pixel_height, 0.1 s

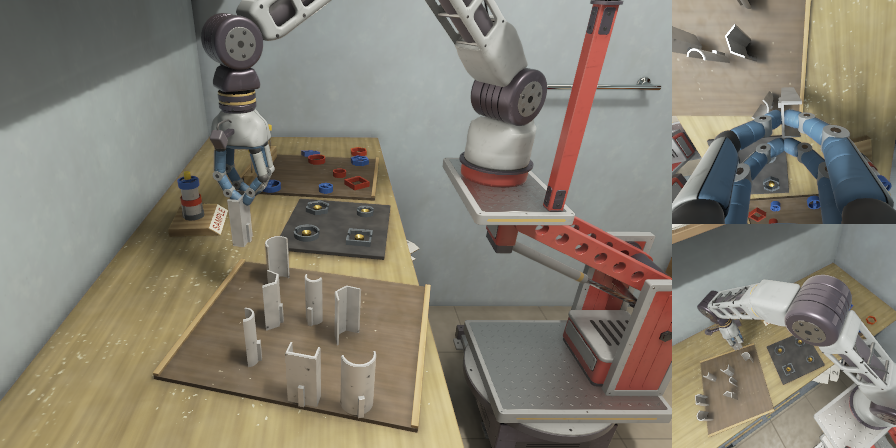R -157 335 733, 0 100 0, -98 0 20, 0, tips 18 -8 146, 18 6 146, -18 5 146, -18 -5 145. Base. Camera 531, 0 48 88, 100 -1 0

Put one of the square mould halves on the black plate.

R269181205500499499500t500515492i500478487m500478487r500522487
